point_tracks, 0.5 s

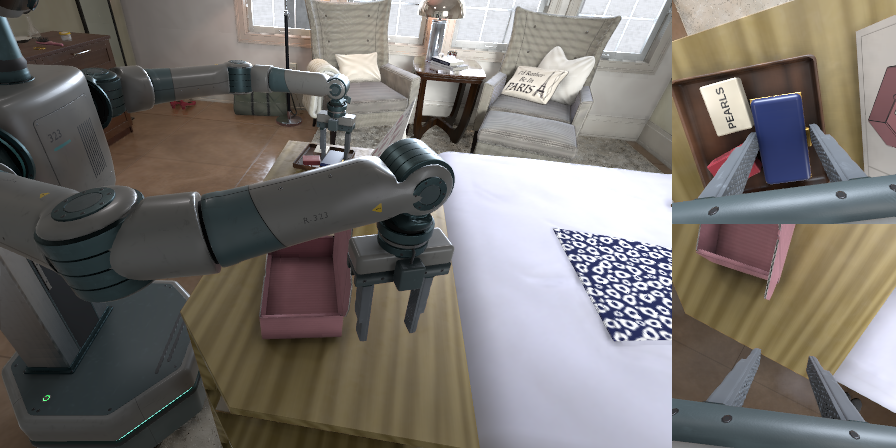R 78 156 574, -4 81 58, 97 -10 20, 68. L -6 -245 1390, -4 81 59, 96 20 -21, 74. Base. Camera 641, 4 -81 -59
0: (396.1, 267.0, 0.504)
1: (358.2, 329.5, 0.565)
2: (412.2, 320.7, 0.583)
10: (334.9, 126.0, 1.319)
11: (345.7, 159.2, 1.380)
12: (321.4, 154.9, 1.400)
base: (0.000, 0.000, 0.000)

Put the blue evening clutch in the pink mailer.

0: (396.2, 267.1, 0.504)
1: (358.3, 329.6, 0.565)
2: (412.3, 320.7, 0.583)
10: (333.3, 114.5, 1.262)
11: (343.8, 149.8, 1.321)
12: (320.4, 145.2, 1.344)
